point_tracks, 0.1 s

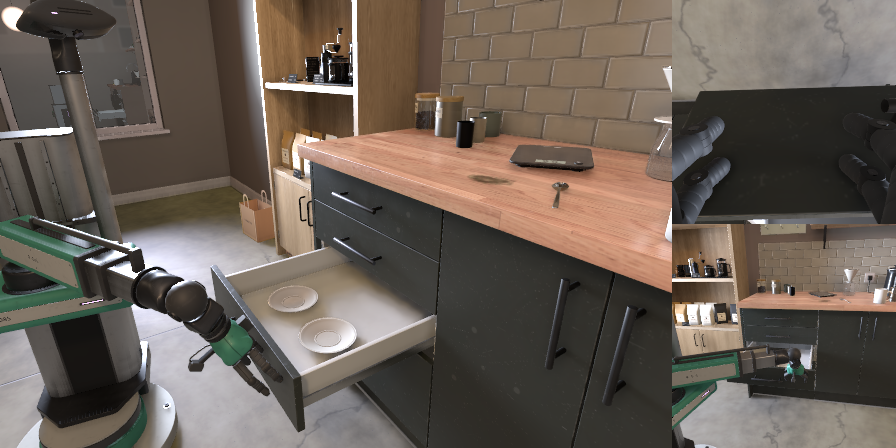R -161 312 886, 45 70 56, -52 -30 80, 90, tips 18 -53 147, 18 53 146, -18 53 147, -18 -53 146. Camera 1149, -3 -93 -36
0: (227.1, 337.4, 0.819)
1: (270.3, 383.2, 0.842)
2: (251.1, 353.4, 0.930)
3: (0.018, -0.053, 0.147)
4: (0.018, 0.053, 0.146)
5: (-0.018, 0.053, 0.147)
6: (-0.018, -0.053, 0.146)

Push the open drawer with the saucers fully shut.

0: (241.7, 331.8, 0.834)
1: (283.9, 377.0, 0.856)
2: (263.8, 348.0, 0.945)
4: (0.018, 0.053, 0.147)
6: (-0.018, -0.053, 0.147)
